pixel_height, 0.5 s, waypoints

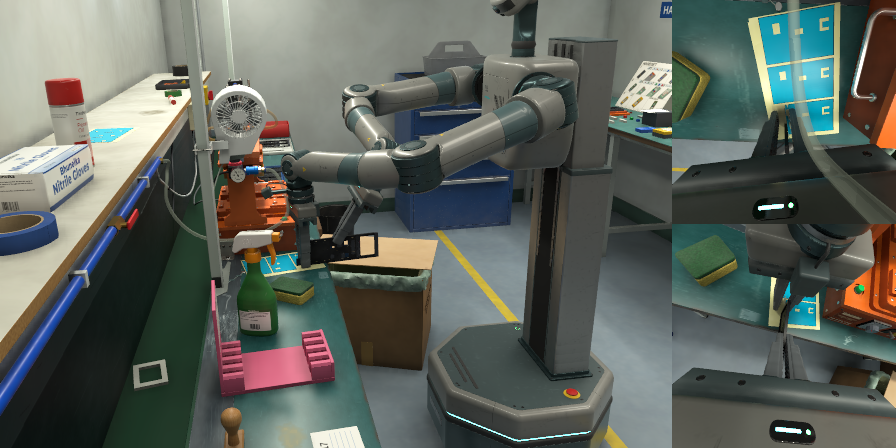R -14 566 1494, -51 86 0, -22 -13 97, 5. L -105 618 1469, 0 100 -1, -31 1 95, 20. Base. Camera 632, -1 33 94, 100 3 0

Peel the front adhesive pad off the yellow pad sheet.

R337237065501500500495 L302259015500500500480 B500500500
